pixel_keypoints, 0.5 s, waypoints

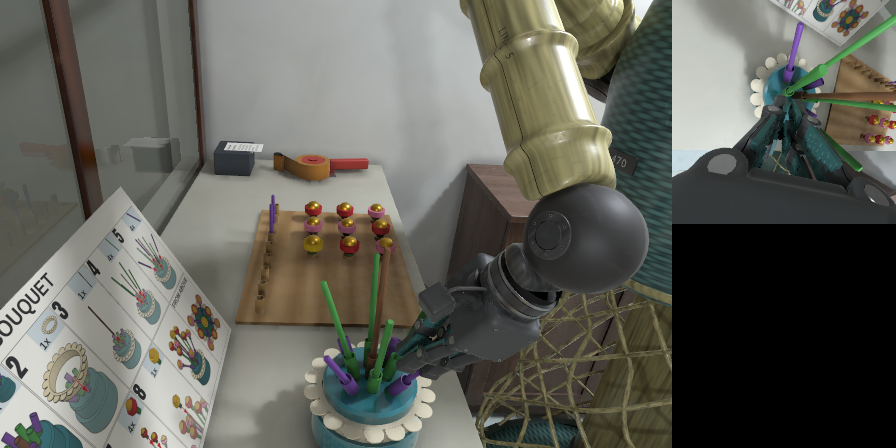R 97 150 528, -42 60 68, 5 -73 68, 7. Base. Camera 1324, 6 -89 -45

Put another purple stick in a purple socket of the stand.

R652620498587725488584671510
